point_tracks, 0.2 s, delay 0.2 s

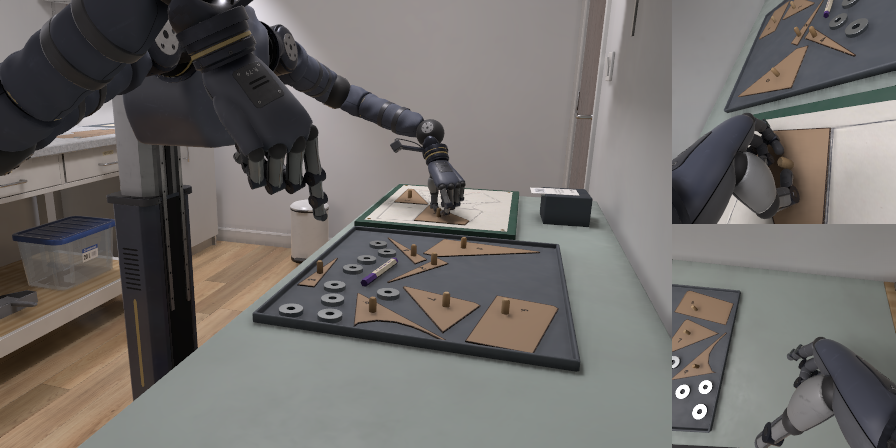R -59 -44 589, -8 67 74, 74 53 -41, 72, tips 15 -12 123, 15 106 124, 6 44 75, -10 40 66, -21 39 60. L 262 -22 1403, 2 97 25, -26 -23 94, 11, tips 17 -29 106, 17 -66 108, 6 -44 74, -10 -41 66, -21 -40 59. Base. Camera 363, 0 -97 -26
0: (279.3, 83.1, 0.500)
1: (248.8, 159.5, 0.607)
2: (310.1, 203.4, 0.570)
3: (0.015, -0.012, 0.123)
4: (0.015, 0.106, 0.124)
5: (0.006, 0.044, 0.075)
6: (-0.010, 0.040, 0.066)
7: (-0.021, 0.039, 0.060)
10: (440.6, 166.9, 1.374)
11: (436.8, 213.1, 1.418)
12: (442.1, 215.8, 1.389)
13: (0.017, -0.029, 0.106)
14: (0.017, -0.066, 0.108)
15: (0.006, -0.044, 0.074)
16: (-0.010, -0.041, 0.066)
17: (-0.021, -0.040, 0.059)
base: (0.000, 0.000, 0.000)

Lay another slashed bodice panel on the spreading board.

5: (0.006, 0.043, 0.075)
10: (441.0, 160.6, 1.367)
11: (437.1, 207.1, 1.411)
12: (442.5, 209.8, 1.382)
13: (0.017, -0.028, 0.107)
14: (0.017, -0.065, 0.108)
16: (-0.010, -0.041, 0.065)
17: (-0.021, -0.039, 0.059)
